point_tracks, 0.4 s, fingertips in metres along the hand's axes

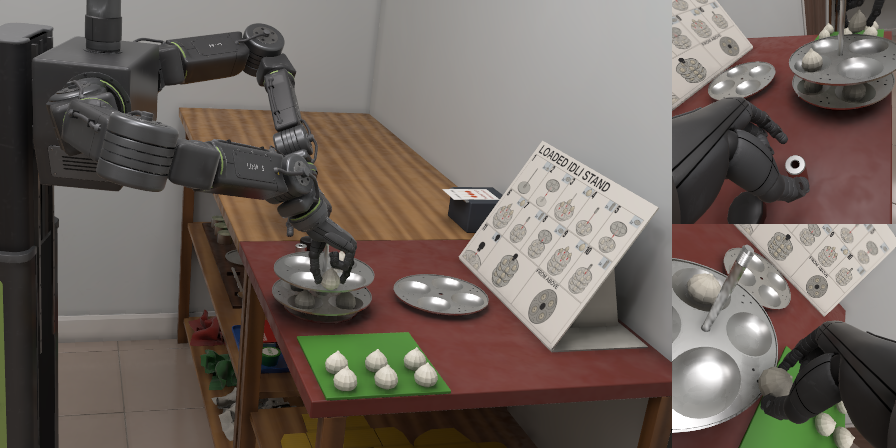R -7 90 1553, -9 94 33, 96 0 27, 18, tips 13 17 104, 13 58 105, 6 37 56, -8 34 50, -18 34 45. L -66 22 1834, -32 94 -10, -86 -25 44, 27, tips 12 -12 104, 13 -66 105, 6 -36 62, -8 -34 56, -18 -32 50. Base. Camera 703, 9 -94 -33
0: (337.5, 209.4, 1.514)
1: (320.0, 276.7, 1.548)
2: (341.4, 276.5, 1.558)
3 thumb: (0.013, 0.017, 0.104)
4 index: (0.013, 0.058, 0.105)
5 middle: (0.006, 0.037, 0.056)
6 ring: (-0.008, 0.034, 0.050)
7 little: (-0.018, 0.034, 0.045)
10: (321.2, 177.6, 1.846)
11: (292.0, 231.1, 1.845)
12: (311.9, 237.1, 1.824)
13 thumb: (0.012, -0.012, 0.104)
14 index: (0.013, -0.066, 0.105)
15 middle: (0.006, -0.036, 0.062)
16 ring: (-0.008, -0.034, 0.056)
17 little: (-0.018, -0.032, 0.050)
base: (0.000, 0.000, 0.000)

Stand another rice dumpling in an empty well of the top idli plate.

0: (312.8, 204.9, 1.559)
1: (300.7, 270.0, 1.597)
2: (313.3, 270.4, 1.601)
3 thumb: (0.013, 0.023, 0.104)
4 index: (0.013, 0.053, 0.104)
7 little: (-0.017, 0.034, 0.045)
10: (321.3, 177.6, 1.846)
11: (292.1, 231.1, 1.845)
12: (312.1, 237.1, 1.824)
13 thumb: (0.013, -0.012, 0.104)
14 index: (0.013, -0.066, 0.106)
16 ring: (-0.008, -0.033, 0.055)
